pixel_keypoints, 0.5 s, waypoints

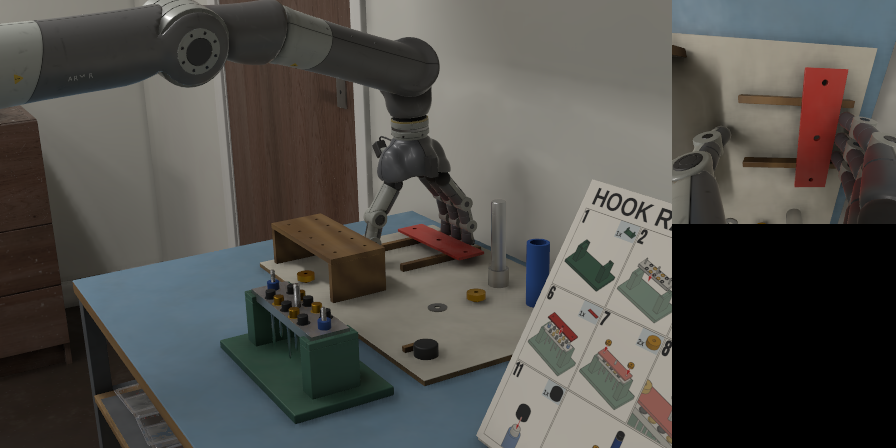R 131 25 1552, 8 94 33, 88 -22 42, 142, tips 0 -85 176, 30 80 178, 0 81 179, -30 81 178. Base. Camera 540, -5 -95 -31

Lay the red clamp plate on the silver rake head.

R573417500538538502615506498t500506500i500492500m500493500r500492500 B500500500
